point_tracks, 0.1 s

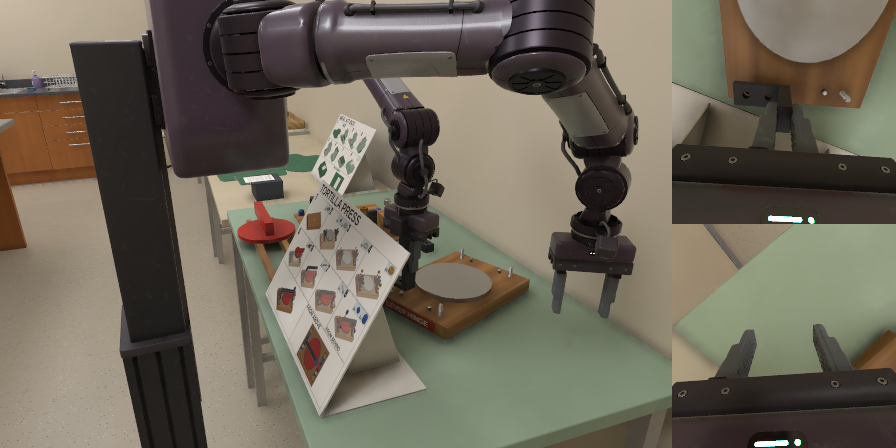R 398 134 799, 2 93 37, -98 -6 20, 60. L 153 84 1025, 2 93 37, 63 27 -72, 14. Base. Camera 1396, -2 -93 -37
0: (592.0, 237.8, 0.754)
1: (606.2, 307.8, 0.790)
2: (552.9, 303.2, 0.807)
10: (410.2, 209.2, 0.981)
11: (414.2, 265.9, 1.013)
12: (402.2, 260.5, 1.037)
base: (0.000, 0.000, 0.000)

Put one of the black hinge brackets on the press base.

0: (592.0, 237.9, 0.754)
1: (606.2, 307.9, 0.790)
2: (553.0, 303.3, 0.807)
10: (410.2, 211.3, 0.982)
11: (411.8, 266.7, 1.019)
12: (404.5, 263.4, 1.034)
